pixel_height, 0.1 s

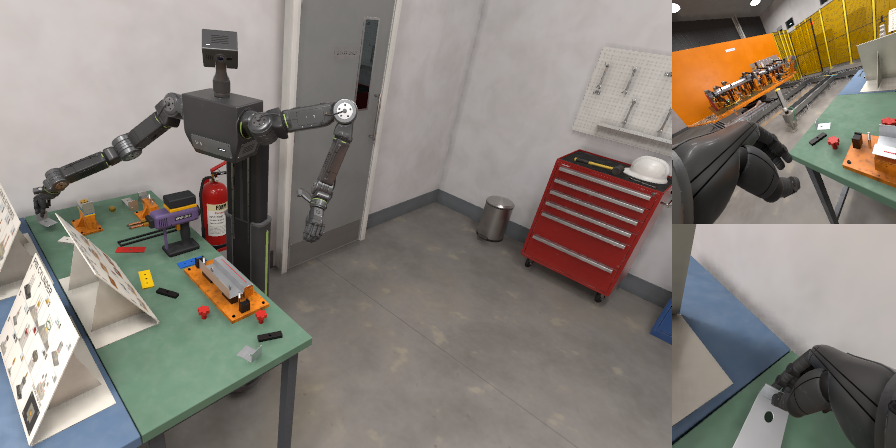R -1162 944 1551, -7 97 -24, -87 6 50, 0, tips 12 33 104, 20 42 105, 5 44 105, -8 34 53, -18 33 48. L -32 785 1292, -31 91 -26, -21 20 96, 18, tips 12 -24 105, 17 -55 105, 3 -54 105, -10 -55 102, -23 -56 92. Base. Camera 1009, 5 49 87, 99 -10 0

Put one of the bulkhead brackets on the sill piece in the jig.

R039210083500500500501t502515494i498493497m500494497r500500498l500500499 L304236223500500500501t500500500i500500501r500500500l500500500 B500500500
